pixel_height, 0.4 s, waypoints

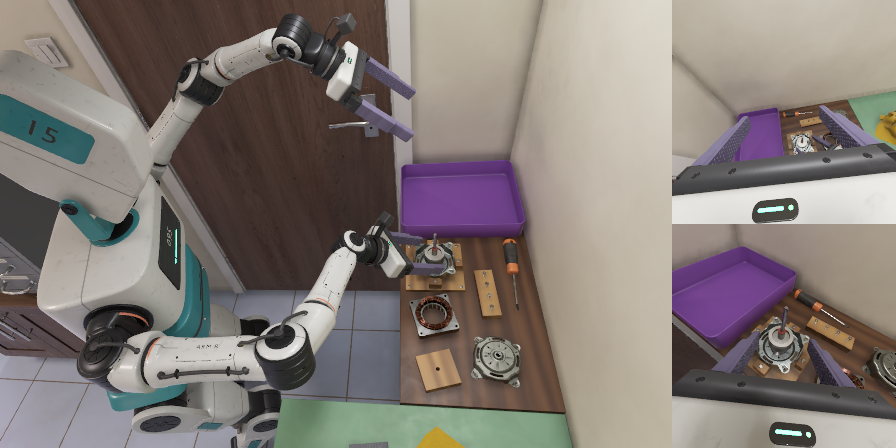R 100 883 632, 71 63 31, 40 0 -92, 90. L 65 503 709, 76 65 -11, -14 0 -99, 128. Base. Camera 970, -11 75 65, 99 15 0

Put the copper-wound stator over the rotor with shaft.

R410305078501529500538 L406111467 B500500500
